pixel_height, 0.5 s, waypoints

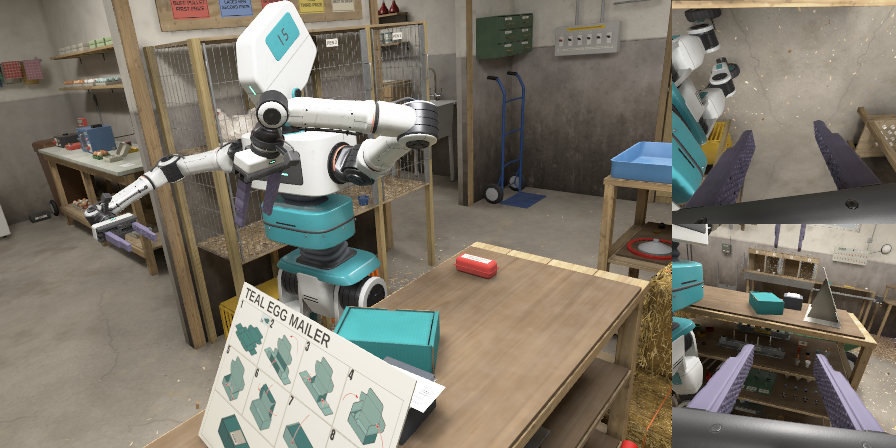R -640 489 1352, 77 18 -62, -63 0 -78, 72. L -221 337 1042, -33 91 26, -63 0 -78, 72. Base. Camera 671, -4 34 94, 99 10 0

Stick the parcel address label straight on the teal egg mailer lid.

R140241183500500500500 L253214333500500501500 B599500500
